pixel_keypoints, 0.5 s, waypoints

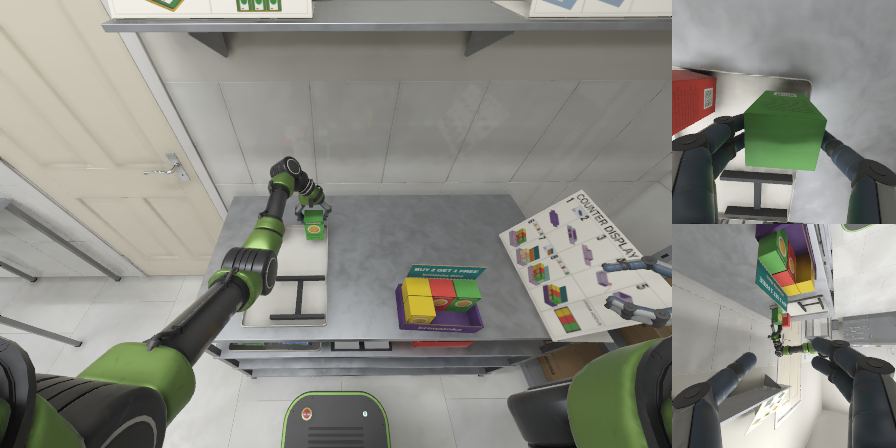R 541 119 473, -76 -1 65, -42 77 -48, 60, tips 0 -39 145, 12 38 147, -12 38 147. L -84 -24 937, 0 63 78, 100 -2 1, 66, tips 0 41 145, 12 -42 147, -12 -42 147. Base. Head 0 50. Camera 1678, 0 -63 -77

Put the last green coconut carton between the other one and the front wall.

R874610498774563501781622496t500500500i500500500m500500500 L496484236511499292489501300t500484498i500514499m500514499 B500500500
